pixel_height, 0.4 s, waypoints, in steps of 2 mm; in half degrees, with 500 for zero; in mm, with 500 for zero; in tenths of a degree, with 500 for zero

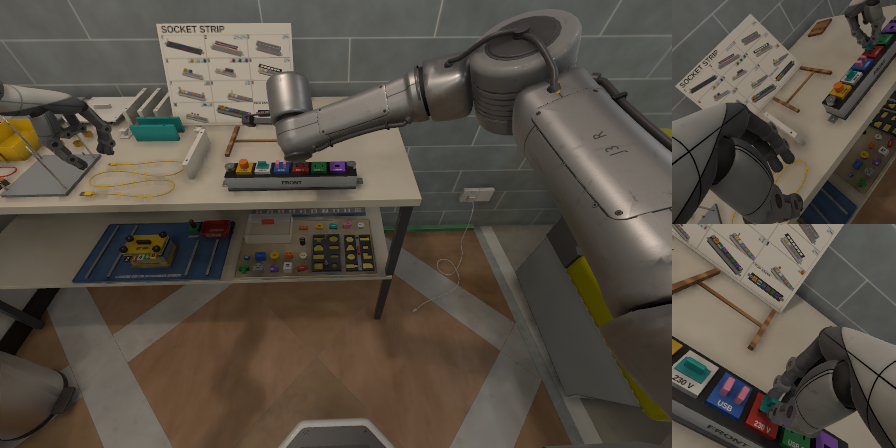R -93 430 612, 1 100 5, 2 -5 100, 2, tips 17 40 135, 26 57 136, 7 59 135, -11 47 60. L -461 318 452, 0 100 0, -32 0 -95, 33, tips 15 -26 134, 26 -76 135, 7 -75 135, -11 -43 71. Base. Camera 1370, 0 75 66, 100 0 0

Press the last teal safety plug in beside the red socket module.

R298155469499504497498t496510496i499495498m499496498r500500500 L091154526500500500499t500500500i500500500m500500500r500500499 B500500500
